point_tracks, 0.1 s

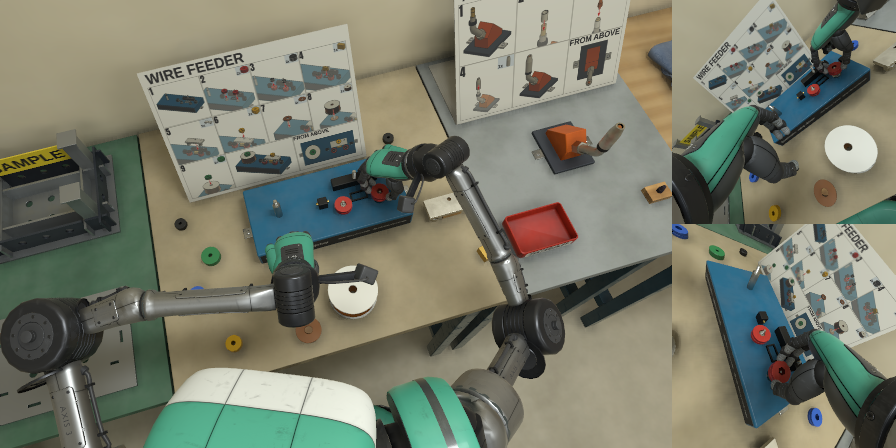R 91 -69 1016, 2 41 91, -85 -47 23, 29, tips 15 24 124, 24 68 125, 5 69 125, -10 42 56, -22 42 51. L -52 79 860, 4 41 91, 19 89 -41, 43, tips 15 -18 124, 24 -76 126, 6 -76 126, -10 -40 66, -22 -39 60. Camera 986, -3 -41 -91
0: (383.1, 158.9, 0.907)
1: (389.3, 195.2, 1.010)
2: (368.5, 184.3, 1.022)
3: (0.015, 0.024, 0.124)
4: (0.024, 0.068, 0.125)
5: (0.005, 0.069, 0.125)
6: (-0.010, 0.042, 0.056)
7: (-0.022, 0.042, 0.051)
10: (297.9, 242.3, 0.751)
11: (308.4, 285.0, 0.847)
12: (302.3, 251.6, 0.873)
13: (0.015, -0.018, 0.124)
14: (0.024, -0.076, 0.126)
15: (0.006, -0.076, 0.126)
16: (-0.010, -0.040, 0.066)
17: (-0.022, -0.039, 0.060)

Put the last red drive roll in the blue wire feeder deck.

0: (383.0, 160.3, 0.912)
1: (385.9, 194.6, 1.017)
2: (371.5, 187.1, 1.025)
3: (0.017, 0.046, 0.118)
4: (0.023, 0.057, 0.122)
5: (0.005, 0.059, 0.122)
6: (-0.011, 0.043, 0.056)
7: (-0.021, 0.042, 0.051)
10: (297.9, 242.4, 0.751)
11: (308.5, 285.2, 0.847)
12: (302.3, 251.7, 0.873)
13: (0.015, -0.017, 0.124)
14: (0.024, -0.076, 0.125)
17: (-0.021, -0.039, 0.060)
